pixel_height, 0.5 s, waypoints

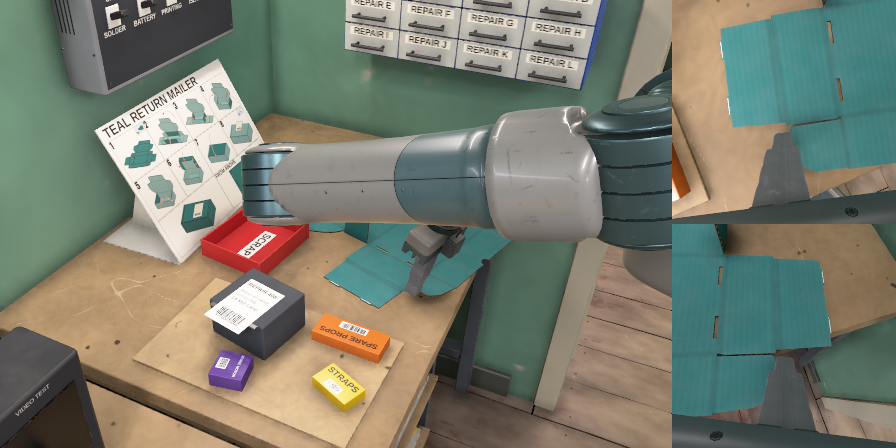R 410 782 1215, -31 87 40, 78 -1 62, 0. L 156 765 928, -19 97 15, 66 1 75, 0. Base. Camera 794, 1 56 83, 100 -2 0

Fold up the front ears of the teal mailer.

R512212012500501500501 L428253069518500485501 B500500500
